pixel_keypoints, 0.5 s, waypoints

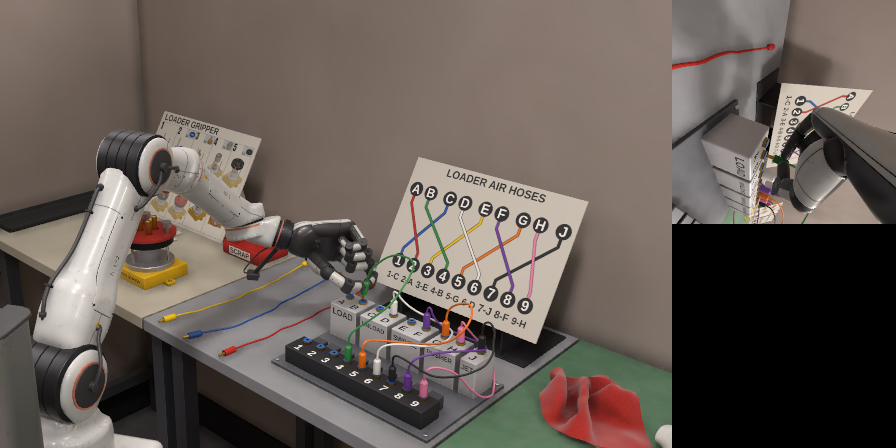R 69 130 1766, 69 60 -41, 65 -26 71, 0, tips 24 52 154, 26 79 156, 9 64 89, -14 61 79, -31 60 72. Base. Camera 890, 2 -93 -36

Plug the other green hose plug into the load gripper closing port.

R490543501527598502533594502t504524487i505478485m500500500r500500500l501500500 B500500500
